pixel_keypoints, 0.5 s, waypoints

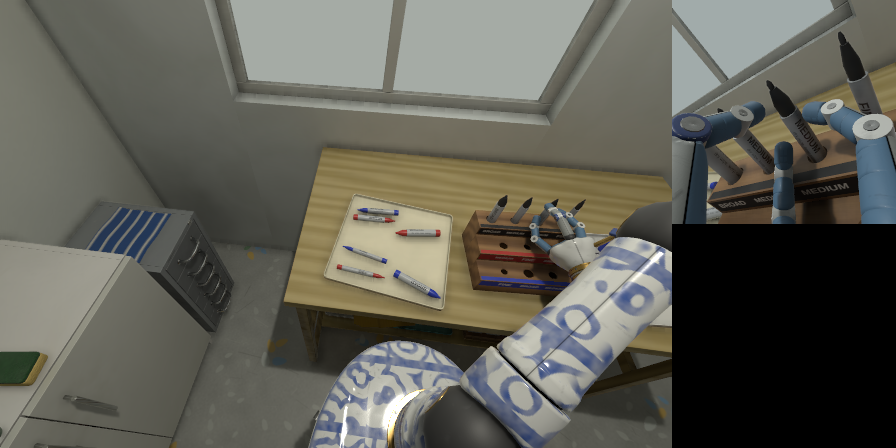R 528 -24 756, -9 -81 58, 47 48 74, 37, tips 0 -27 147, 23 13 146, -24 13 146. Base. Camera 751, 0 -61 -79

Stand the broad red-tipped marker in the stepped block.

R759541417724467434723485429t500500500i500500500m500500500 B500500500
